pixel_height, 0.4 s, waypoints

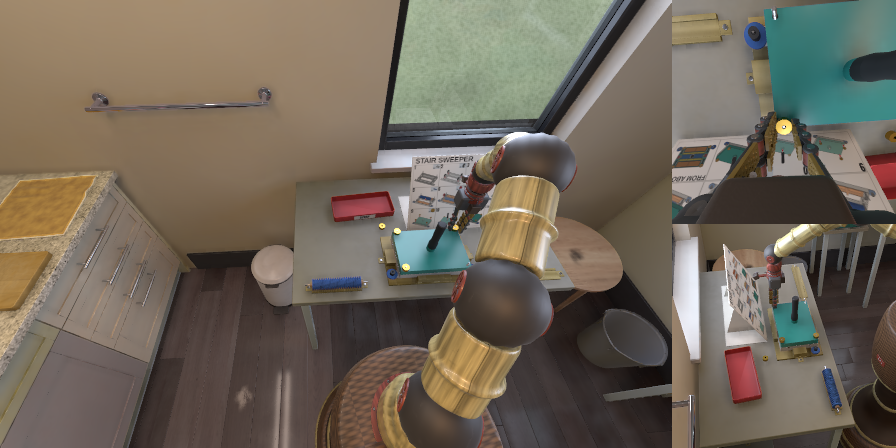R 450 853 632, 0 100 0, -100 0 -4, 23. Base. Camera 951, 0 80 60, 100 0 0

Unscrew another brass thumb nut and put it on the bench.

R455225099500400500491 B500500500
